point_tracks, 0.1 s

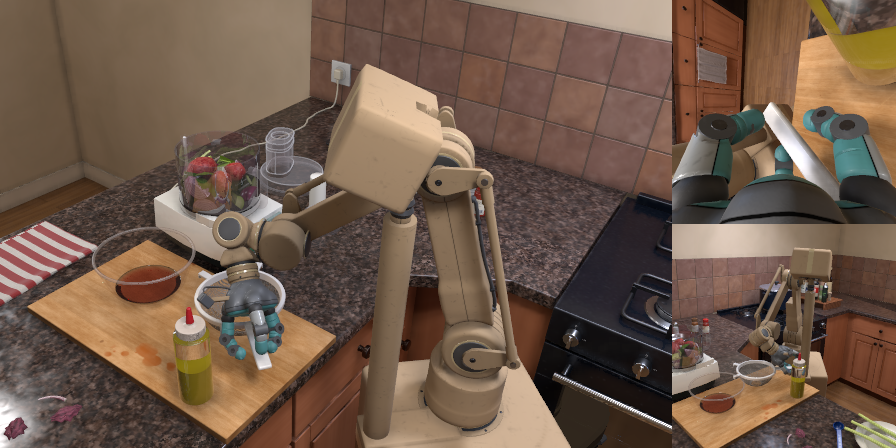R -145 223 1190, 22 96 -20, -30 26 92, 47, tips 0 -34 120, 29 17 119, -29 17 119. Camera 1842, 5 -85 -53
0: (243.7, 280.9, 1.214)
1: (259.5, 342.8, 1.159)
2: (252.6, 346.0, 1.220)
3: (0.000, -0.034, 0.120)
4: (0.029, 0.017, 0.119)
5: (-0.029, 0.017, 0.119)

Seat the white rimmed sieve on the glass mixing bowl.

0: (245.7, 282.6, 1.222)
1: (260.6, 344.3, 1.166)
2: (254.8, 347.3, 1.228)
4: (0.029, 0.017, 0.120)
5: (-0.029, 0.017, 0.120)
